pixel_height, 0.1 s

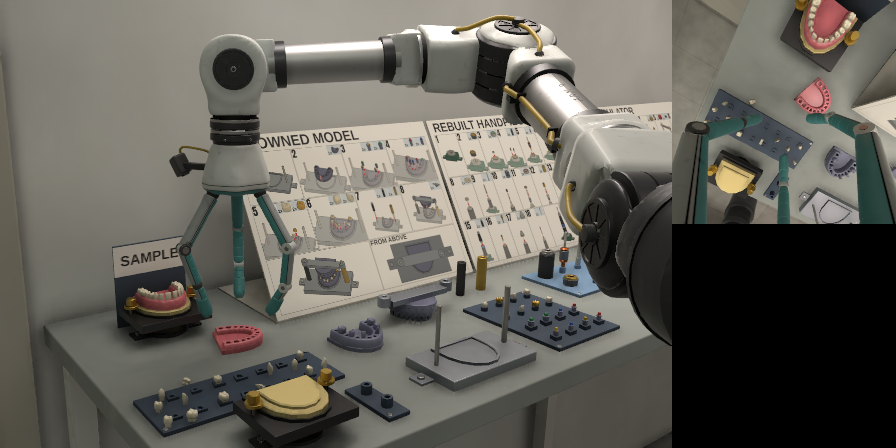R -120 326 866, 0 100 -1, 79 1 61, 77, tips 0 -45 199, 39 22 199, -39 22 199. Base. Camera 417, 0 25 97, 100 -1 0

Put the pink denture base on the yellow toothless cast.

R235286089501500500501t500500500i500500500m500500500 B500500500
